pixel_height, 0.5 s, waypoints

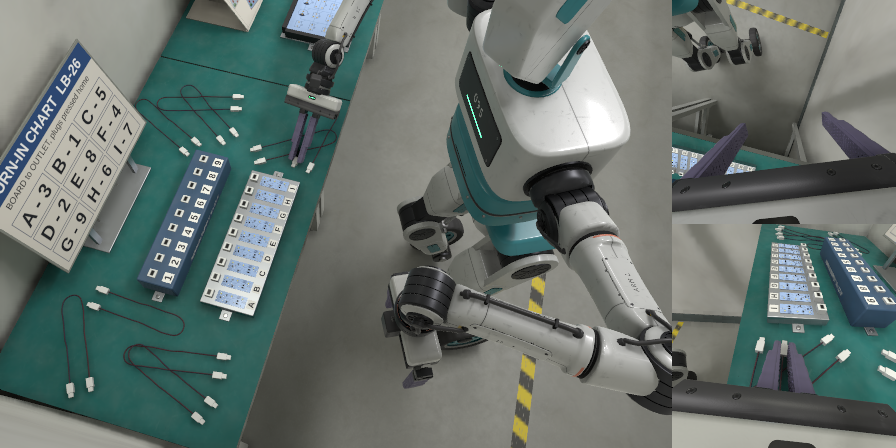R -77 1166 734, -30 64 -71, -92 0 39, 12. L 129 923 212, 0 100 0, 17 0 -99, 128. Base. Camera 1183, 2 91 42, 100 -2 0

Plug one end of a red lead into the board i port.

R290147065533462517489 B500500500
